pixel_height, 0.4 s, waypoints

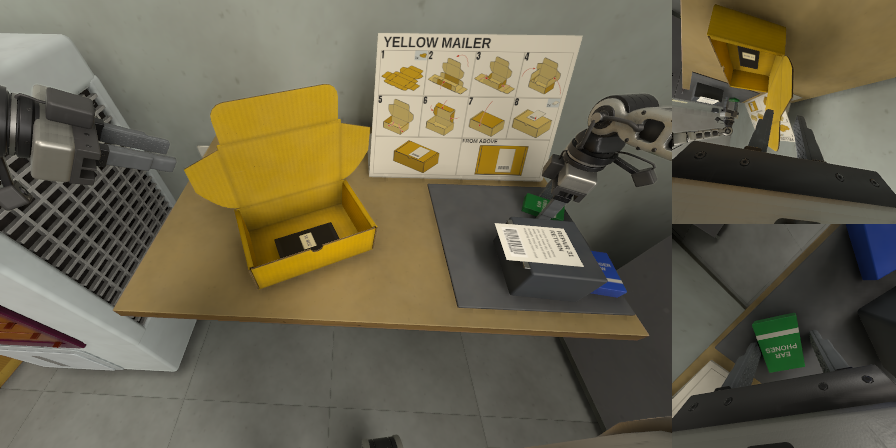R 448 429 407, 0 100 0, -51 0 -86, 70. L -243 230 320, 64 61 47, -51 -13 85, 30. Base. Head -6 50. Camera 448, 0 77 64, 100 0 0

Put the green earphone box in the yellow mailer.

R543206019500500500494 L161153218 B500500500 E500500
